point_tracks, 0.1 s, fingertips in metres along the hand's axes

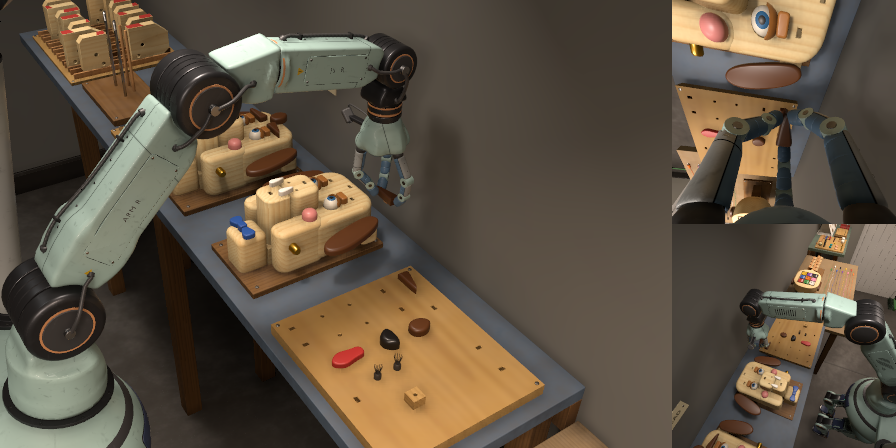R 80 -66 1423, -2 81 59, 98 -12 19, 29, tips 0 -9 146, 10 6 146, -40 23 146. Base. Camera 957, 2 -80 -59
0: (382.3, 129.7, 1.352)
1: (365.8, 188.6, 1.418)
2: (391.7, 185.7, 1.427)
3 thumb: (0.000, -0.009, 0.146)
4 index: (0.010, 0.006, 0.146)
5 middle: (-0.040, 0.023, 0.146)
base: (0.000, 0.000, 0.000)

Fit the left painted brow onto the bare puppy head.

0: (364.9, 111.5, 1.377)
1: (353.3, 169.7, 1.445)
2: (370.8, 167.8, 1.451)
3 thumb: (0.000, 0.000, 0.142)
4 index: (0.001, -0.002, 0.140)
5 middle: (-0.028, 0.015, 0.144)
